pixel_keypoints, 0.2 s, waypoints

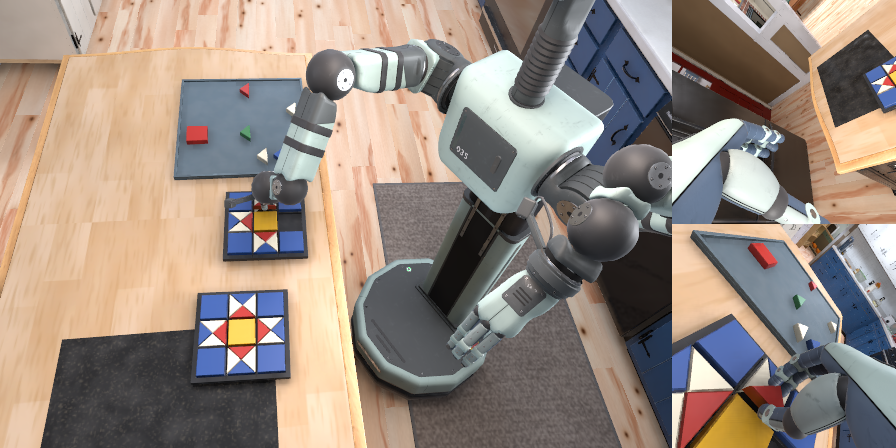R -175 -55 1202, -8 56 82, -10 -83 55, 17, tips 13 23 104, 20 52 105, 5 53 105, -8 36 47. L 196 139 660, -8 57 82, 82 -43 38, 81, tips 13 10 103, 18 -89 104, 3 -89 105, -11 -90 102. Base. Camera 1021, 8 -56 -82

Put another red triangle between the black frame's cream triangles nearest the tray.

R426419503428472507428461500t501509498i499495498m500496499r500499501 L677591500669625500616682500 B500500500
